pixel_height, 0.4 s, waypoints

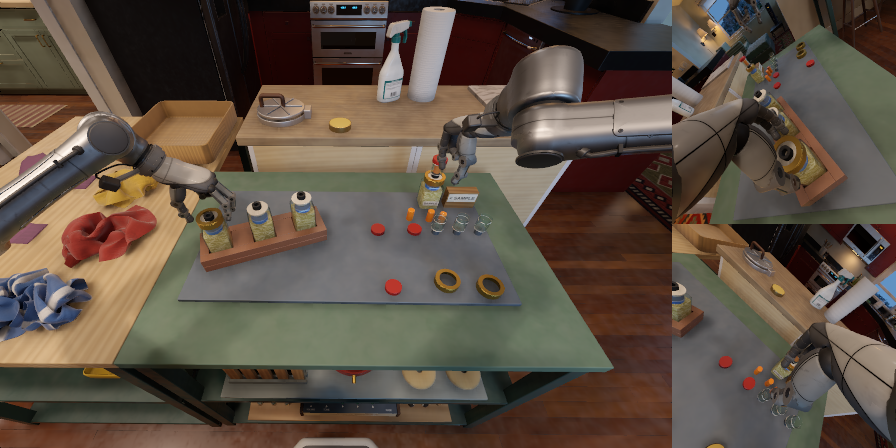R 238 344 488, 0 100 0, -19 0 98, 22, tips 14 24 134, 17 77 135, 7 47 80, -11 43 71. L -294 449 460, -1 100 -1, -97 -1 -23, 67, tips 12 -9 134, 26 -92 135, 6 -92 136, -11 -43 71. Base. Head 0 46. Camera 600, 0 72 69, 100 0 0

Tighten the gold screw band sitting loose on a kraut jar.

R448170256500500500499t500501501i500499500m500500500r500500500 L207214151501408500500t500500500i500500500m500500500r500500501 B500500500
